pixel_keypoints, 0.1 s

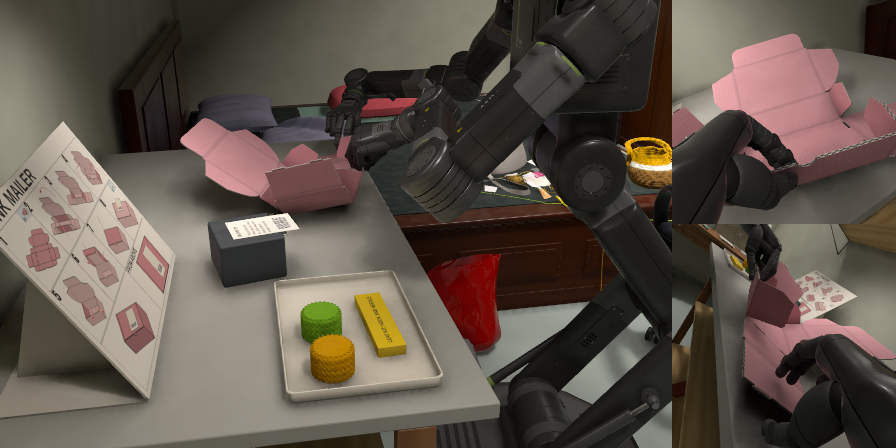R 25 -189 1699, -12 99 -6, -29 -9 -95, 47, tips 15 16 124, 24 78 125, 6 78 125, -10 40 66, -21 39 60. L 60 -124 1419, -16 63 76, 98 20 4, 0, tips 16 -41 124, 22 -52 125, 8 -54 125, -10 -43 56, -22 -41 51. Base. Camera 1333, -3 -92 -40

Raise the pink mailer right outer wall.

R518318499516392502508383498t500500500i500500500m500500500r500500500l499500499 L539348500532412500522409500t506466481i496520490m497516490r500500500l500500500 B500500500
